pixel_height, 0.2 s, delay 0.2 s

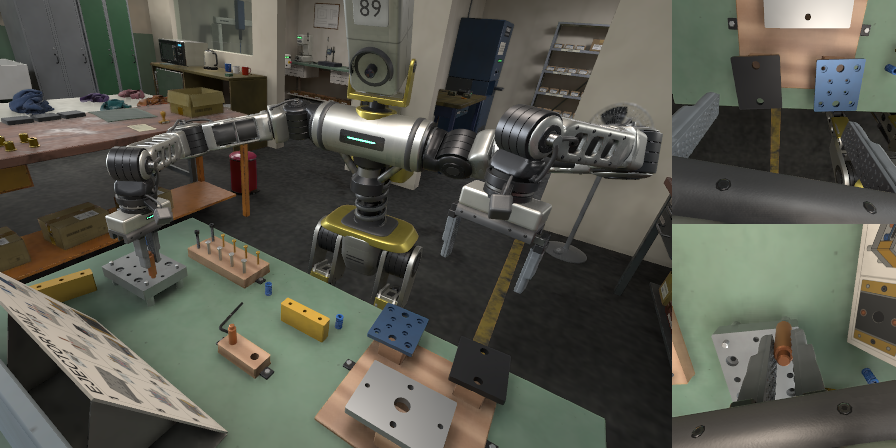R -355 449 616, 1 100 -1, -38 0 -92, 15. L 256 298 454, 0 100 0, -72 0 69, 110. Base. Camera 590, 4 47 88, 100 -9 0

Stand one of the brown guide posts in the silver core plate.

R125253119500514501485 L481264293 B500500500
